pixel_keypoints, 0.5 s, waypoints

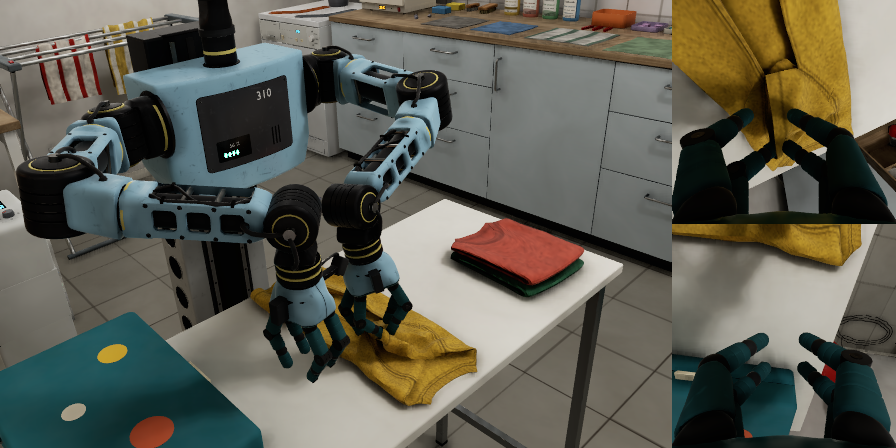R -39 187 867, 6 88 47, 78 25 -58, 30, tips 19 -23 131, 19 23 131, -19 23 131, -19 -23 131. L 79 165 1021, 25 87 42, 94 -33 12, 34, tips 19 11 131, 19 -39 131, -19 -9 129, -19 5 126. Base. Camera 688, -6 -88 -47

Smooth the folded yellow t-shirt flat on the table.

R464592500457688501486710498t500500500i500500500m500500500r500500500 L529575499559656503529671504t499500501i500500500m500516492r500488493 B500500500
